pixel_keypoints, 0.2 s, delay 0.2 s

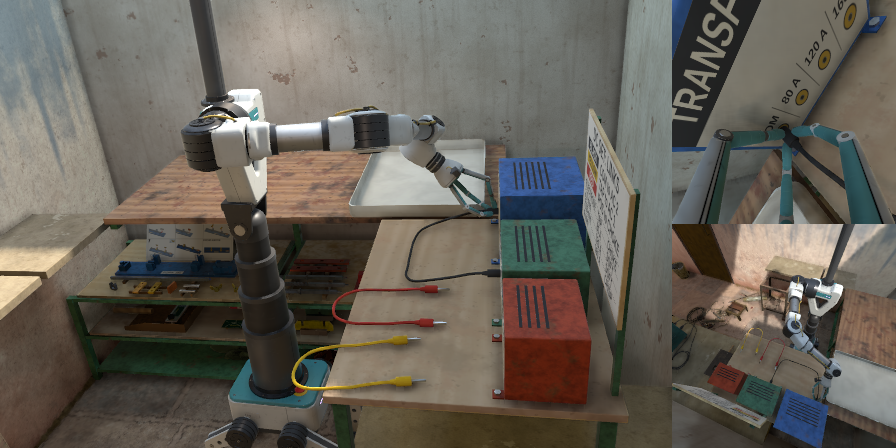R 461 -47 1844, 79 60 10, -56 67 49, 15, tips 0 -5 194, 13 13 198, -13 13 198. Base. Camera 867, -11 -89 -43

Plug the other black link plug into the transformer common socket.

R622440501658468499649484502t500515493i467475483m533475483 B500500500
